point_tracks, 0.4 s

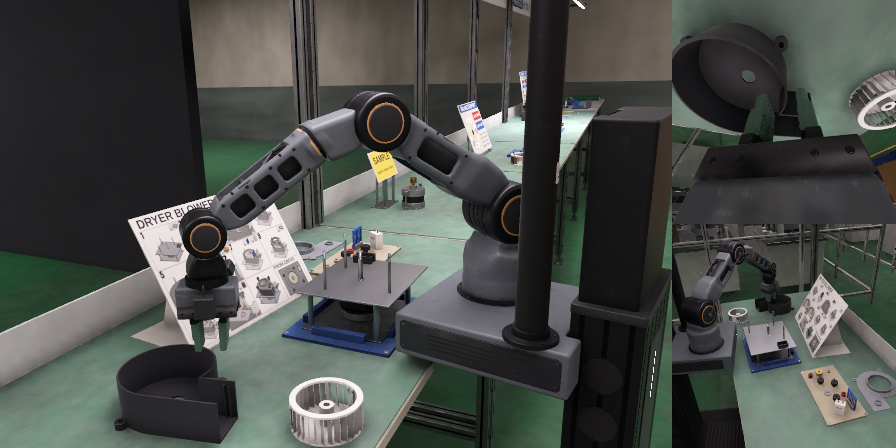R -208 195 986, 2 97 26, 100 -4 4, 30. Base. Camera 550, -3 -96 -26
0: (205.2, 271.6, 0.955)
1: (196.1, 339.7, 0.985)
2: (225.9, 338.4, 0.988)
base: (0.000, 0.000, 0.000)

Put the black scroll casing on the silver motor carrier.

0: (205.3, 275.3, 0.956)
1: (196.4, 343.1, 0.987)
2: (226.2, 341.8, 0.989)
